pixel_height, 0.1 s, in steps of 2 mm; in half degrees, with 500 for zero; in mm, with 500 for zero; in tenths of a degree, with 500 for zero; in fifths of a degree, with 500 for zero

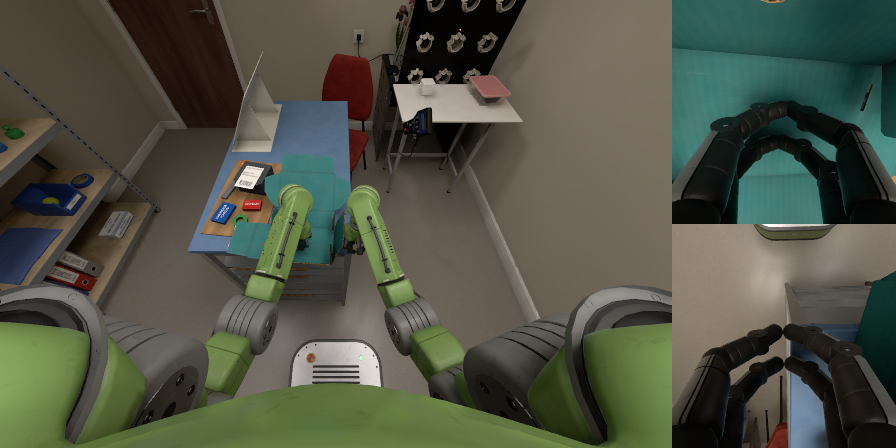R 70 712 362, -1 100 0, -100 -1 0, 0, tips 19 -8 146, 18 7 147, -18 8 147, -18 -8 146. L -142 717 374, -14 99 0, -99 -14 1, 0, tips 18 7 146, 18 -2 144, -18 -10 143, -18 0 143. Base. Head 0 57. Camera 1574, 0 84 54, 100 0 0

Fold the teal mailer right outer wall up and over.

R355246431500500499500t500502500i500499500m500499500r500501500 L296243428500500500501t500469479i500540467m500536476r500466472 B500500500
